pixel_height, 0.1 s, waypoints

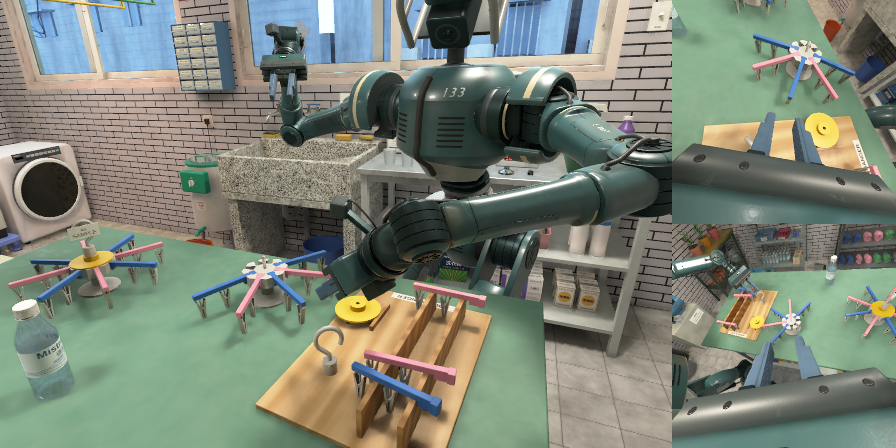R -133 71 1022, -4 61 -79, -100 0 5, 30. L -19 328 558, -53 66 54, 71 0 70, 26. Base. Camera 462, -1 37 93, 100 4 0

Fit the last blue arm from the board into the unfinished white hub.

R280094391500498499501 L372313136498496499500 B500500500
